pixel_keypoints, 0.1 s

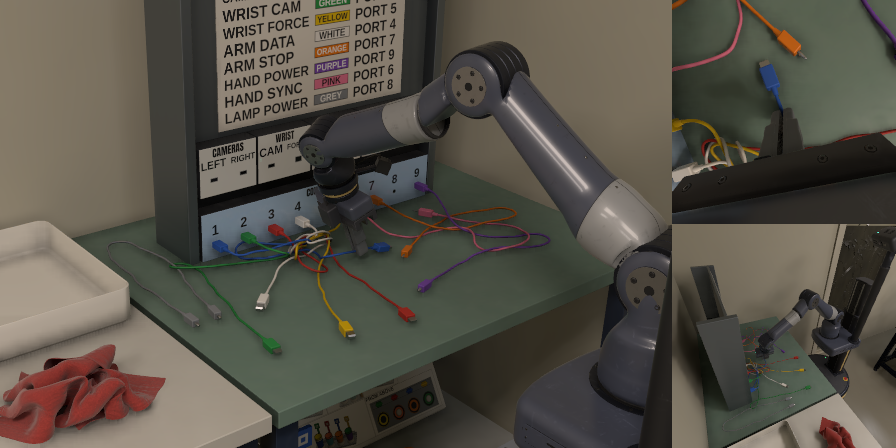R 41 40 1810, 26 78 57, 58 34 -74, 3. Base. Camera 795, 2 -91 -40

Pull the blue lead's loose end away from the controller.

R504459501518537500525542502
